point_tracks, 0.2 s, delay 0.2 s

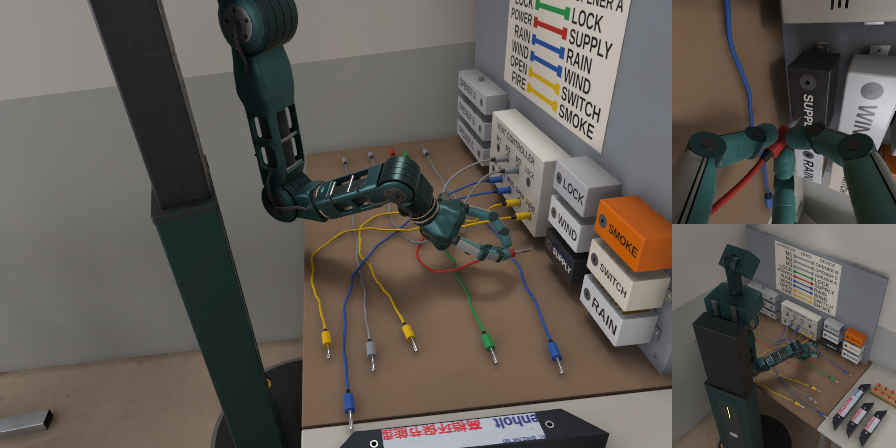R 309 45 891, 92 40 0, 18 -40 -90, 11, tips 0 -15 152, 9 5 150, -14 8 153. Base. Camera 605, -11 -85 -52
0: (441.7, 221.3, 0.891)
1: (496.7, 250.0, 0.905)
2: (504.9, 244.0, 0.877)
3: (0.000, -0.015, 0.152)
4: (0.009, 0.005, 0.150)
5: (-0.014, 0.008, 0.153)
base: (0.000, 0.000, 0.000)

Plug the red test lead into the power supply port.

0: (455.3, 218.8, 0.891)
1: (509.8, 244.6, 0.910)
2: (515.9, 240.2, 0.893)
3: (0.000, -0.011, 0.151)
4: (0.009, 0.006, 0.150)
5: (-0.009, 0.005, 0.150)
